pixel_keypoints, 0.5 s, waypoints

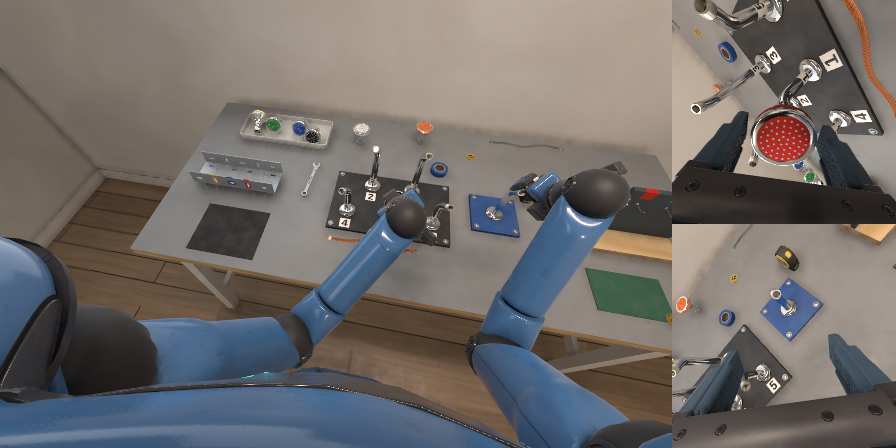R 448 -50 646, 27 -2 96, 66 73 -17, 94. L 159 -53 751, 13 -20 97, -80 56 22, 76. Base. Camera 799, 0 -55 -84

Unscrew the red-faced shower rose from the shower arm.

R722460500 L563479501544454488575482515 B500500500
